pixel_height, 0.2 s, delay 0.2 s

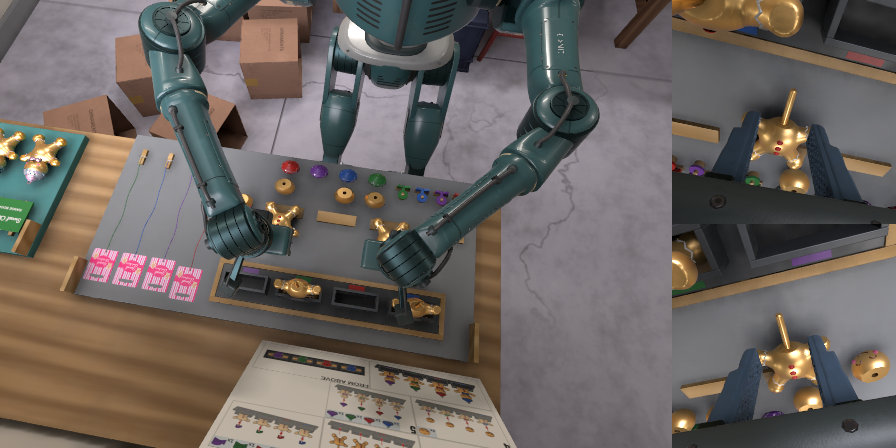R -123 663 216, 5 97 26, -99 1 16, 41. L 107 664 180, 6 96 26, -99 2 16, 41. Base. Camera 746, 0 94 35, 100 -1 0

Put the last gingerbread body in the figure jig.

R270240078500500500500 L389259077500500500500
